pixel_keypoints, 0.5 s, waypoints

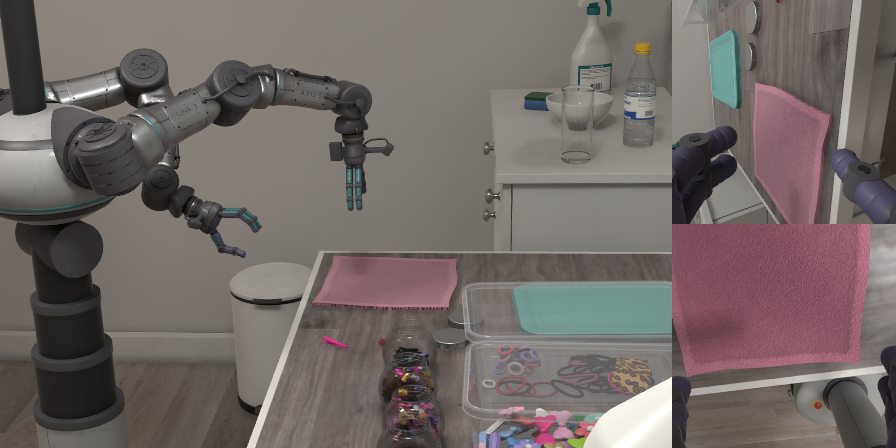R 40 -48 1950, 10 95 30, -16 32 -93, 83, tips 0 -50 96, 8 49 97, -8 49 97. L -149 26 1881, 86 51 -5, -45 80 39, 43, tips 0 28 96, 8 -27 97, -8 -27 97. Camera 1491, -4 -95 -32

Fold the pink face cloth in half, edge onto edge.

R519462521530543520521573521 L355555518406631518423585517t500500500i500501500m500501500
